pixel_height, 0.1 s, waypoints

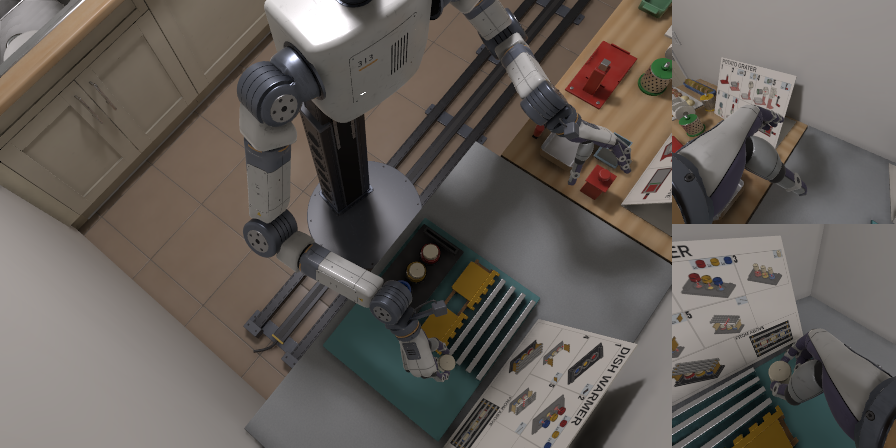R 136 1293 124, 57 82 -3, -3 -1 -100, 19, tips 15 23 124, 14 69 125, 7 44 65, -9 41 58, -21 40 52. L 488 1161 519, 20 78 -59, -98 11 -18, 96, tips 15 12 123, 21 -106 124, 4 -106 125, -13 -107 122, -28 -104 102. Base. Camera 1421, -8 94 34, 100 9 0

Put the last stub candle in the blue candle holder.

R424322128500488509486t501518495i503483495m500501498r499500498l500500500 L598173260500500500500 B500500500
